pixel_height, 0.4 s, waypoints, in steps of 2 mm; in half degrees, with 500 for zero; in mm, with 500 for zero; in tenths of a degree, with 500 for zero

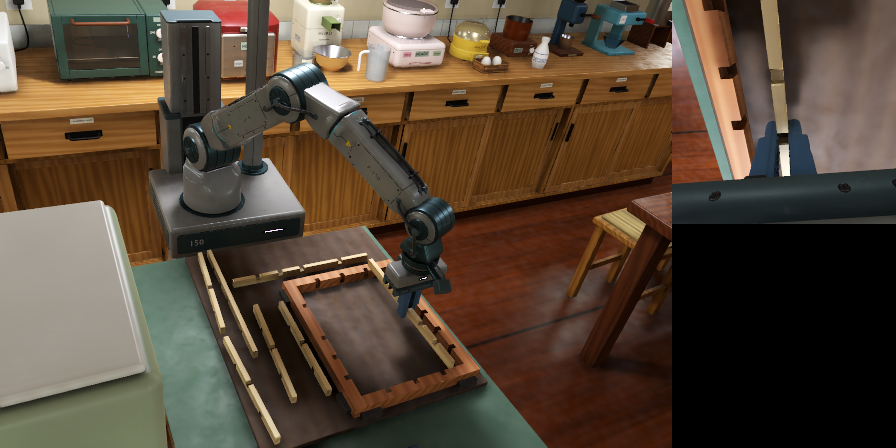R 232 777 858, 0 100 5, -90 2 -43, 8. Base. Camera 1627, 7 56 82, 99 -12 0

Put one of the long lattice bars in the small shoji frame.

R406311420500500502514 B500500500
